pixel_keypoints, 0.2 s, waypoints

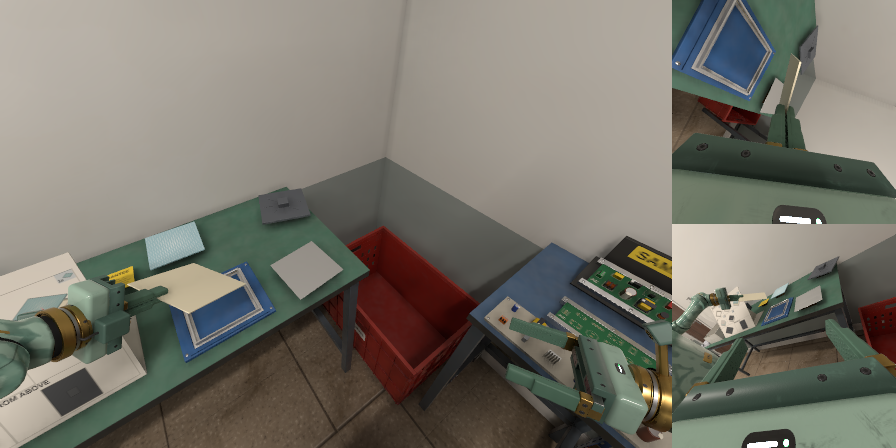R 275 187 413, -83 -21 51, 55 -25 80, 110. L -322 128 494, 34 -12 93, 21 -96 -20, 1. Base. Camera 647, 0 -74 -67

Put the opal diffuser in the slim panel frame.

R788743500 L242650500323598501322609499 B505496502
